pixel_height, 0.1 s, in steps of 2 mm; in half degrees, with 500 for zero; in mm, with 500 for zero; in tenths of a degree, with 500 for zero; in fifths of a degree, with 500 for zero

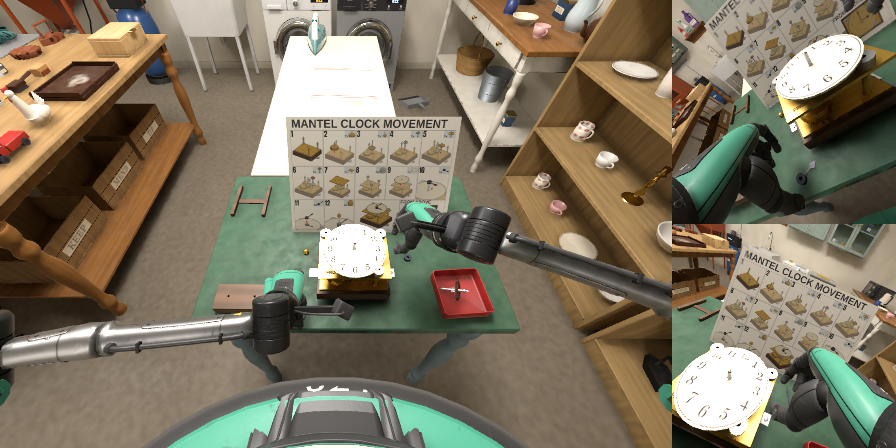R 129 484 341, -30 95 6, 1 -6 100, 17, tips 15 24 124, 15 69 125, 6 43 74, -10 40 66, -21 39 60. L -79 578 239, 2 100 1, 9 1 -100, 42, tips 15 -3 125, 16 -78 110, 6 -43 74, -10 -41 66, -22 -39 59. Base. Head 0 52. Camera 1489, 0 78 62, 100 0 0

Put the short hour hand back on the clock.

R396239503500500500501t500500500i500500500m500500500r500500500l500500500 L298310446500499502491t500493489i501506498m500500500r500500500l500500499 B500500500 E500500
